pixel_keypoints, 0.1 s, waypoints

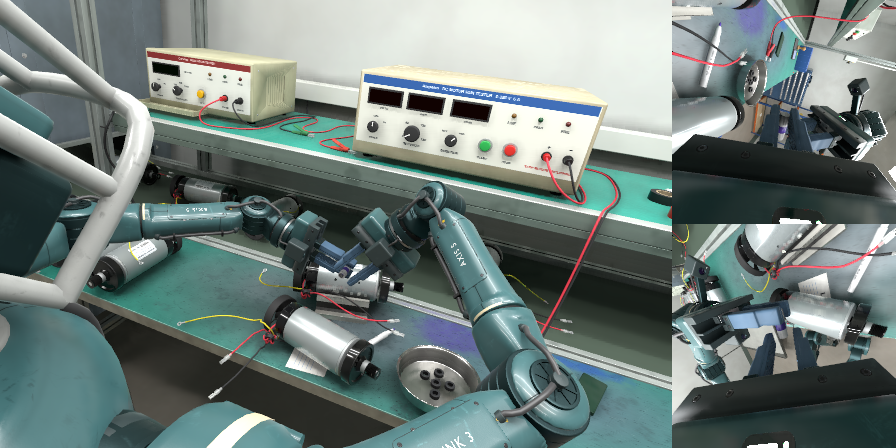R 21 85 741, -66 54 53, 65 76 3, 26. L 22 81 778, 86 47 -18, 34 -80 -49, 14. Camera 579, 10 -90 -42

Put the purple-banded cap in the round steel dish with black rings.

R556519513501559513515584513 L457517501513557505508569497
